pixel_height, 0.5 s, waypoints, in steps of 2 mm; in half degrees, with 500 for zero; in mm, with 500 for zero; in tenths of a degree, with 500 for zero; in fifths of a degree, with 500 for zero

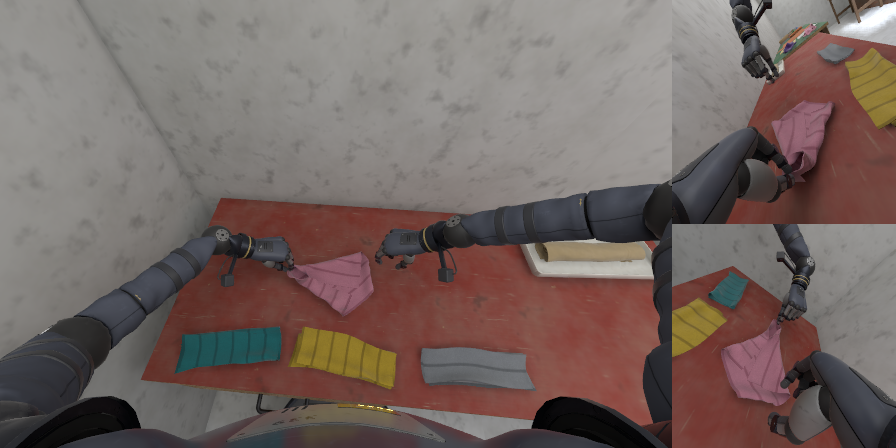R 146 665 344, -10 100 3, -96 -10 26, 22, tips 15 21 124, 16 72 125, 6 44 74, -10 40 66, -22 39 59. L -146 725 360, 21 98 4, -96 21 -16, 0, tips 15 -41 125, 17 -56 126, 7 -45 63, -10 -43 56, -22 -42 50. Base. Head 0 54. Camera 1596, 0 81 58, 100 0 0

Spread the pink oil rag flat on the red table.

R387263465500500500495t500505500i499496500m500500500r500500500l501500500 L286267436t503476489i503524489m500501500r500500500l500500500 B500500500 E499500
